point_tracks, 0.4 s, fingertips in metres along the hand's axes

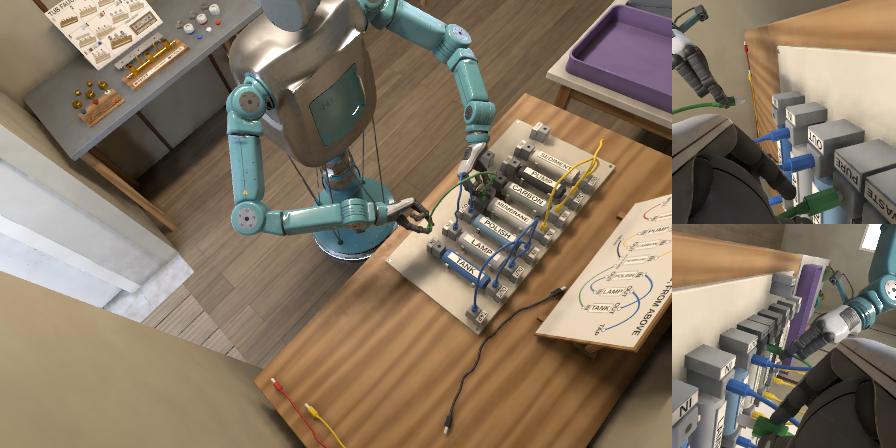R 258 7 1094, 81 59 8, 55 -79 26, 2, tips 15 35 124, 16 60 125, 6 45 63. L 434 -99 1151, 56 81 19, 80 -59 13, 9, tips 15 -30 125, 16 -64 126, 7 -43 71. Base. Camera 1147, -20 -46 -87
0: (392.9, 200.5, 1.084)
1: (424.7, 228.8, 1.091)
2: (428.6, 222.5, 1.097)
3 thumb: (0.015, 0.035, 0.124)
4 index: (0.016, 0.060, 0.125)
5 middle: (0.006, 0.045, 0.063)
10: (461.1, 155.6, 1.128)
11: (485.1, 186.7, 1.153)
12: (477.7, 192.3, 1.149)
13 thumb: (0.015, -0.030, 0.125)
14 index: (0.016, -0.064, 0.126)
15 middle: (0.007, -0.043, 0.071)
base: (0.000, 0.000, 0.000)

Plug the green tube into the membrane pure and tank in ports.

0: (392.8, 200.5, 1.084)
1: (424.9, 228.5, 1.091)
2: (428.4, 222.8, 1.097)
3 thumb: (0.017, 0.050, 0.119)
4 index: (0.018, 0.044, 0.119)
5 middle: (0.006, 0.045, 0.064)
10: (461.1, 155.6, 1.129)
11: (484.0, 187.6, 1.152)
12: (478.8, 191.5, 1.150)
13 thumb: (0.015, -0.036, 0.125)
14 index: (0.016, -0.057, 0.126)
15 middle: (0.006, -0.044, 0.074)
